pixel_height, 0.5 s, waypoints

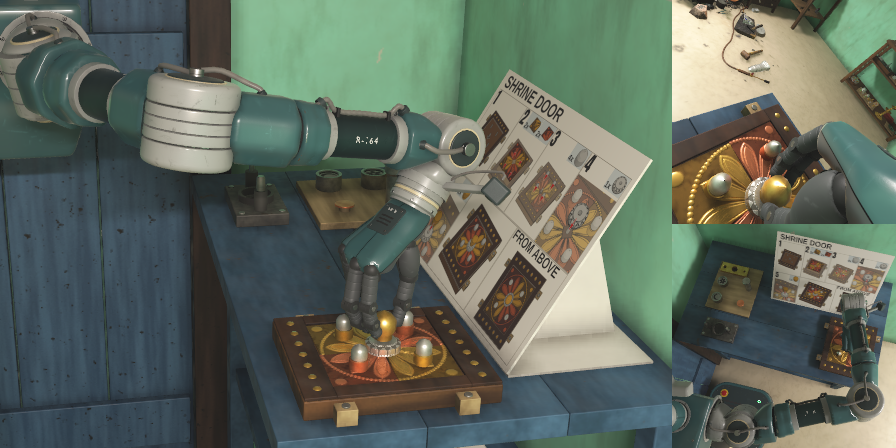R 72 589 1178, 0 100 0, -77 0 -64, 22, tips 17 25 124, 24 63 125, 6 61 126, -10 43 56, -22 42 51. Base. Camera 653, 1 37 93, 100 -3 0

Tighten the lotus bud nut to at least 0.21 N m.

R383319065500442500513t500493500i499510500m501511500r500500501l501499501 B500500500
